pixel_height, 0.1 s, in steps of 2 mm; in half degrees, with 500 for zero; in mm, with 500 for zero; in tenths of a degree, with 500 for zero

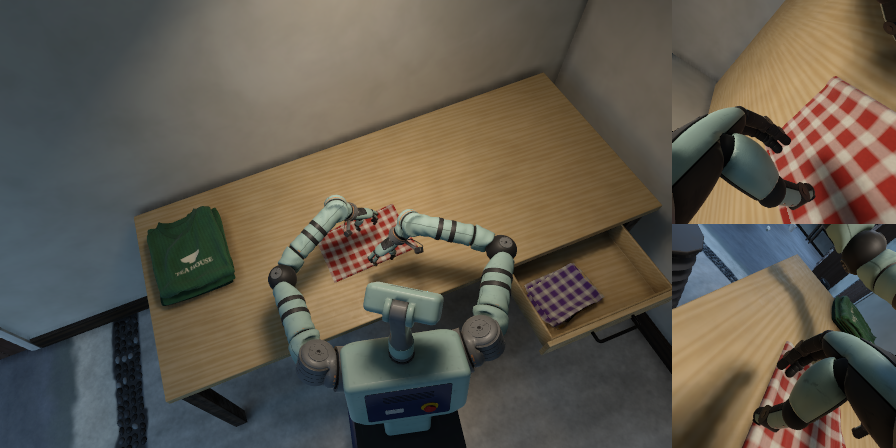R 27 1501 727, -2 100 -1, -95 -2 -30, 47, tips 13 10 105, 18 69 106, 4 69 105. L -27 1501 870, 2 100 0, -89 2 -45, 48, tips 13 -9 104, 18 -70 106, 3 -70 105. Base. Camera 2394, -8 86 50, 100 9 0

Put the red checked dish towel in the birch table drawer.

R378255442501497501501t500500500i500500500m500500500 L361220442501501500501t500500500i500500500m500500500 B500500500
